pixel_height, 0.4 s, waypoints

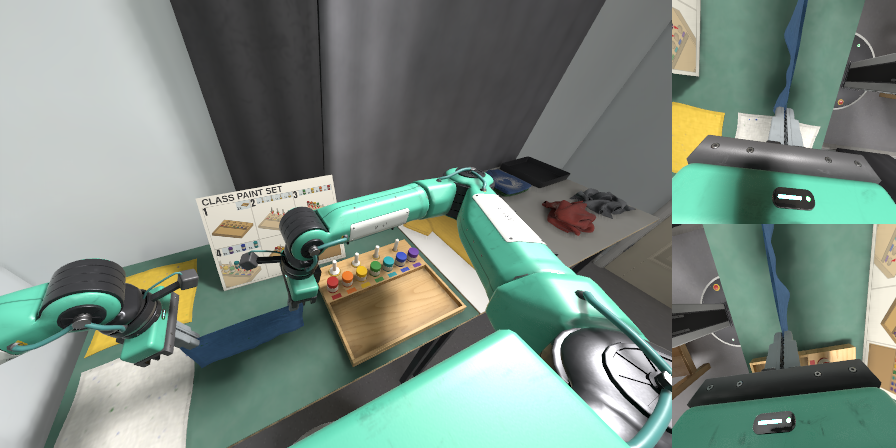R -96 470 261, -20 98 -8, -39 0 92, 2. L -287 469 181, 19 98 9, 39 1 -92, 2. Base. Camera 642, 0 66 75, 100 0 0

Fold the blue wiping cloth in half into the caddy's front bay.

R292302173500500500501 L190339172500501499499 B500499500
